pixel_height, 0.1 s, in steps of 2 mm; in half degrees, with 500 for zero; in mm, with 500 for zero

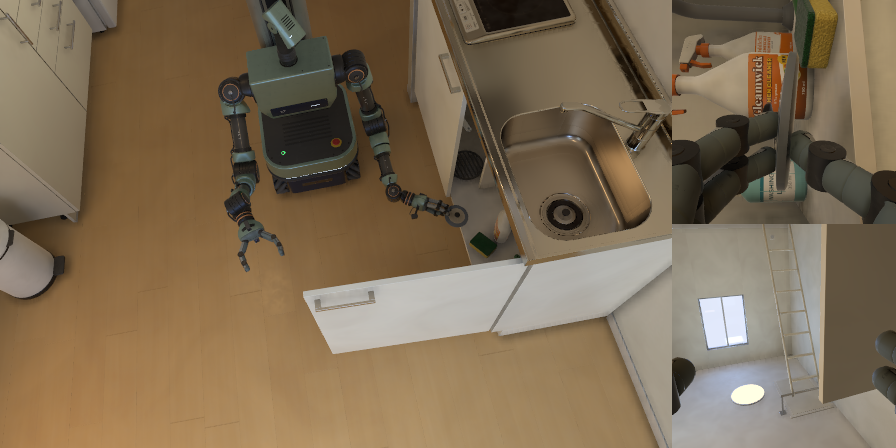R -405 1561 654, 45 1 -89, 89 1 45, 105, tips 0 -62 146, 12 61 146, -12 61 147. L 251 1978 1004, 91 7 -40, -6 100 4, 2, tips 0 10 144, 12 -9 146, -12 -10 146. Camera 2041, -10 89 44, 99 11 0

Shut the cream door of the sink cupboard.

R263258240500500500499t500500500i500500501m500500500 L444217036504503507498t500478487i500519491m500517492
